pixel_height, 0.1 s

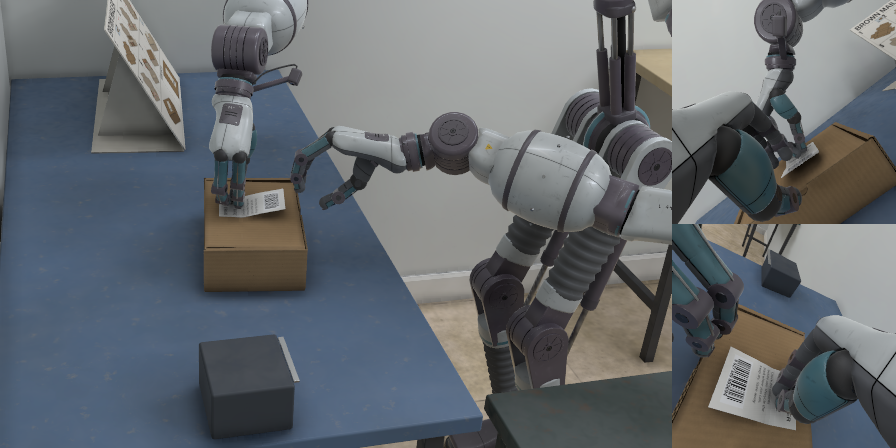R -127 778 1480, 0 100 0, -15 0 -99, 0, tips 19 52 152, 29 64 154, 6 62 154. L 7 753 1475, -61 79 -3, 79 61 -3, 35, tips 21 -26 153, 30 -82 154, 6 -82 154. Base. Camera 877, 3 49 87, 100 -6 0

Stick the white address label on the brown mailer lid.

R247199092500500500500t503509497i500493497m500498499 L319196135495505497494t500493500i500500500m500500501 B500500500
